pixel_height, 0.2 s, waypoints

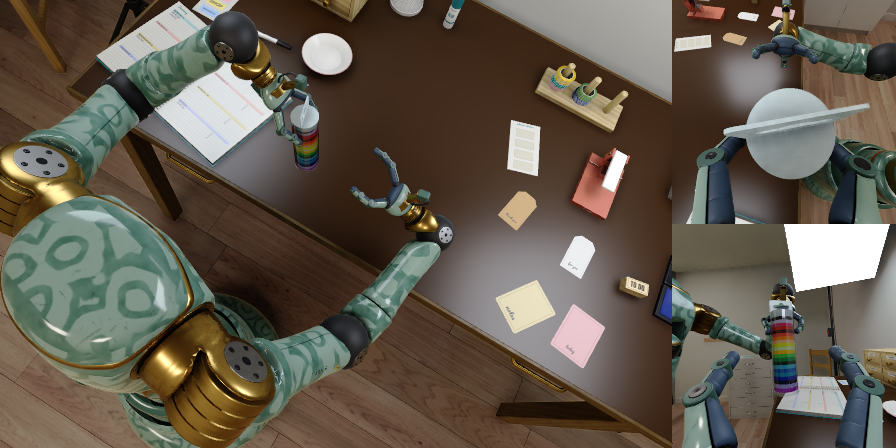R 132 700 358, -78 -47 43, 48 0 88, 71, tips 0 -41 96, 0 41 97. L 28 665 412, 62 71 -34, -47 -1 -88, 40, tips 0 28 97, 0 -24 97. Camera 911, 11 93 35, 99 -11 0

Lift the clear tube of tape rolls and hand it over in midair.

R366170211500500499499t500500500i500500500 L305126246501500499485t500499500i500504500
